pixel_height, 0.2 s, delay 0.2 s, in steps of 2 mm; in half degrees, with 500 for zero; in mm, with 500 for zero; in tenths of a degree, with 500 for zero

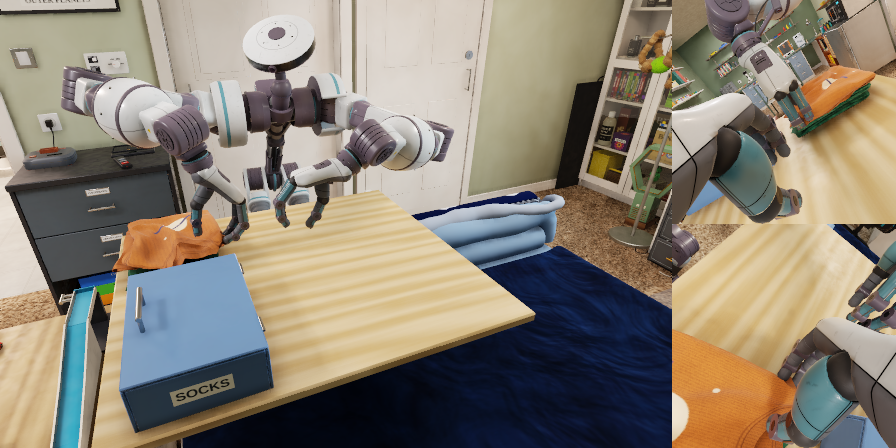R -302 460 862, -34 93 -14, 87 37 33, 46, tips 21 25 153, 30 91 155, 6 92 154. L -102 443 882, -32 94 -12, 87 34 35, 45, tips 22 -25 153, 30 -90 154, 6 -91 154. Base. Camera 1407, -1 46 89, 100 2 0

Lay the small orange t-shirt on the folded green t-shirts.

R217226478500500500501t500499501i500500499m500500500 L297218482500500500501t500500500m500500500 B500500500
